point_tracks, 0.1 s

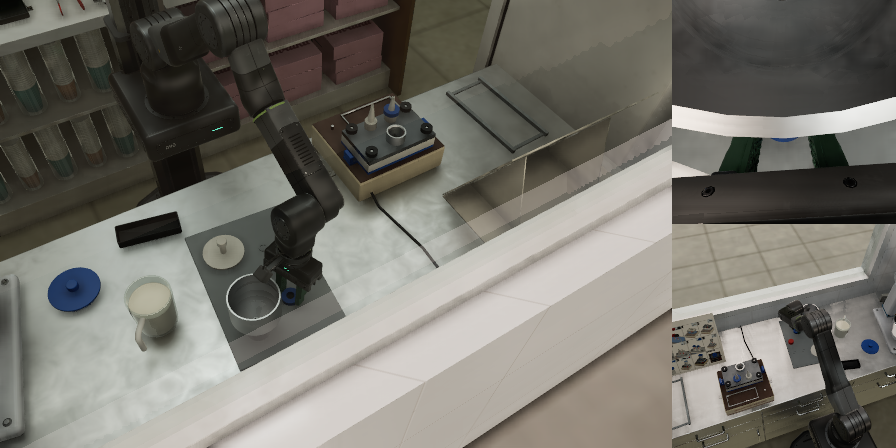R -94 144 1235, -10 68 73, -83 -46 32, 35. Base. Camera 1099, 3 -60 -80
0: (292.5, 255.4, 1.147)
1: (300.5, 298.9, 1.226)
2: (279.1, 285.6, 1.243)
base: (0.000, 0.000, 0.000)

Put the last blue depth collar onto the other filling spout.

0: (292.3, 251.9, 1.138)
1: (293.5, 291.6, 1.222)
2: (285.7, 286.8, 1.228)
